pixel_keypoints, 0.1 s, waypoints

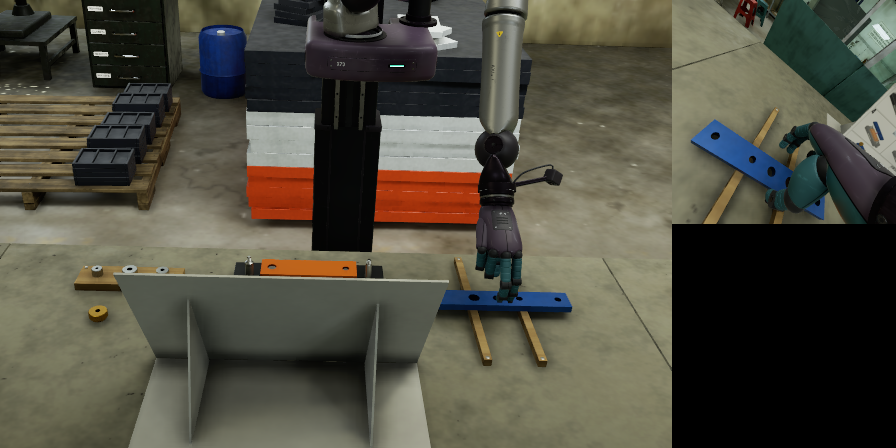R 292 104 1275, -4 87 50, 1 50 -87, 62, tips 15 8 124, 24 85 126, 6 86 126, -10 40 66, -21 39 59. Base. Camera 771, 4 -87 -49

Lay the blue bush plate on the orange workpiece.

R673498500658567502667608498t500500500i500500500m500500500r500500500l501500499 B500500500
